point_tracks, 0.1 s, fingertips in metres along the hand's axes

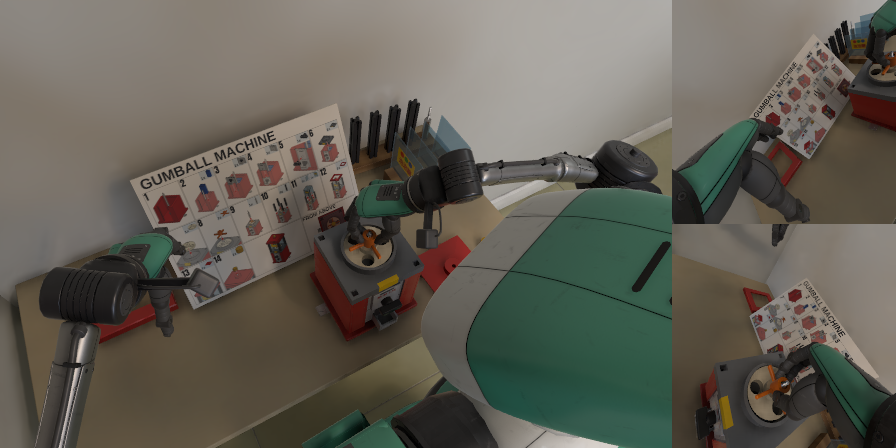R 60 22 834, -6 56 83, -94 -30 14, 15, tips 15 32 123, 24 62 124, 5 63 125, -10 43 56, -22 42 51. L -232 89 671, -1 56 83, 9 83 -55, 96, tips 15 16 121, 21 -108 123, 4 -110 123, -13 -111 119, -28 -108 100. Base. Camera 925, 1 -56 -83
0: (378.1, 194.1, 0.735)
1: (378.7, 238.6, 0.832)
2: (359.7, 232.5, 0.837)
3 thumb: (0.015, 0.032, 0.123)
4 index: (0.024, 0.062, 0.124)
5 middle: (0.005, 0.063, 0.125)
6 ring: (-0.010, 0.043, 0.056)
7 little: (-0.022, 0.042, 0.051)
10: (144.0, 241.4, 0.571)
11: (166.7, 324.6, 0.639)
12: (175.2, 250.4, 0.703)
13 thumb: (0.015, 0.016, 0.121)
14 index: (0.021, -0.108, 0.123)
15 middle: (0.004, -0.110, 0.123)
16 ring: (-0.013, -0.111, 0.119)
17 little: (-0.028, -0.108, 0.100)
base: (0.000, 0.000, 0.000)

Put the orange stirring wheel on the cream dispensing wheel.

0: (377.8, 195.5, 0.738)
1: (375.3, 238.6, 0.836)
2: (362.5, 234.5, 0.839)
3 thumb: (0.015, 0.036, 0.122)
4 index: (0.023, 0.059, 0.124)
5 middle: (0.005, 0.060, 0.124)
6 ring: (-0.010, 0.043, 0.055)
7 little: (-0.021, 0.042, 0.051)
10: (143.9, 241.4, 0.571)
11: (166.7, 324.6, 0.639)
12: (175.1, 250.4, 0.703)
13 thumb: (0.016, 0.016, 0.121)
14 index: (0.022, -0.112, 0.121)
17 little: (-0.028, -0.109, 0.099)
